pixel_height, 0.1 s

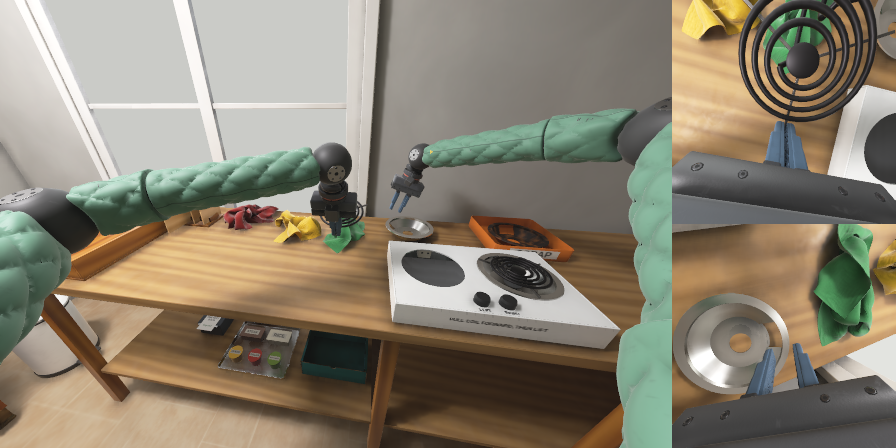R 238 350 816, -30 95 5, -94 -30 16, 26. L 1 305 549, 5 95 30, 99 0 -16, 2. Base. Camera 463, 0 46 89, 100 0 0

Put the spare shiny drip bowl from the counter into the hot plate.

R391212089500499501500 L335229159501500500498 B500500500
